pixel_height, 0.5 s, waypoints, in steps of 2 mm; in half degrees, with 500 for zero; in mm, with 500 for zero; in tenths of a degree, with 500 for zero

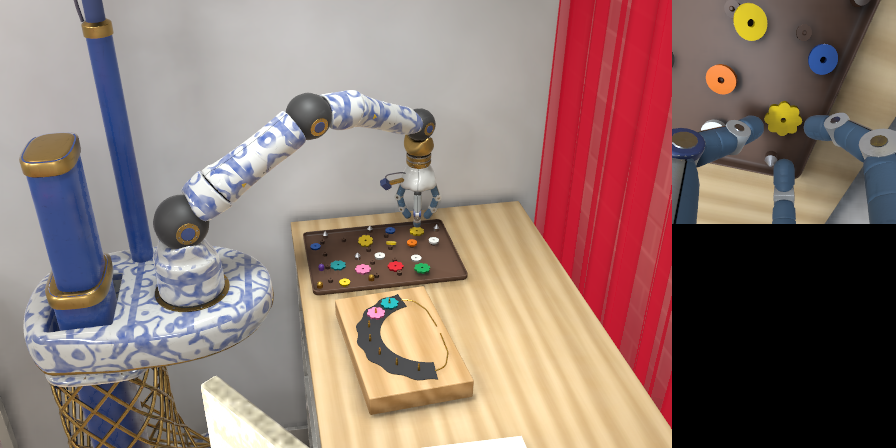R 169 980 1649, 0 100 2, 11 -2 99, 38, tips 0 -27 146, 23 13 146, -23 13 146. Base. Camera 1871, -2 52 86, 100 4 0

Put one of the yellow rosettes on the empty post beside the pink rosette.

R416225431500500500501t500500500i500500500m499500500
